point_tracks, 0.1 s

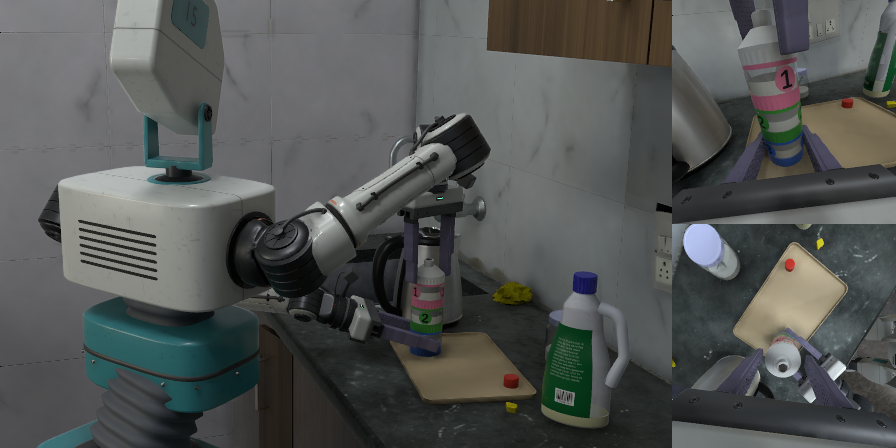R 180 95 1711, -1 97 23, -80 13 -58, 77. L 186 228 1745, 94 29 15, 8 23 -97, 62. Base. Camera 657, 1 -97 -23
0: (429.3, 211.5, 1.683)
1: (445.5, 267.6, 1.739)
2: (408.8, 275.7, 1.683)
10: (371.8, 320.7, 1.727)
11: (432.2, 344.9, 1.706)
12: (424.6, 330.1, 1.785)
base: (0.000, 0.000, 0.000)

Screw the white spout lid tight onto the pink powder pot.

0: (429.1, 211.5, 1.683)
1: (447.5, 267.4, 1.740)
2: (406.3, 275.8, 1.682)
10: (372.3, 322.0, 1.720)
11: (432.9, 344.7, 1.706)
12: (425.0, 331.4, 1.777)
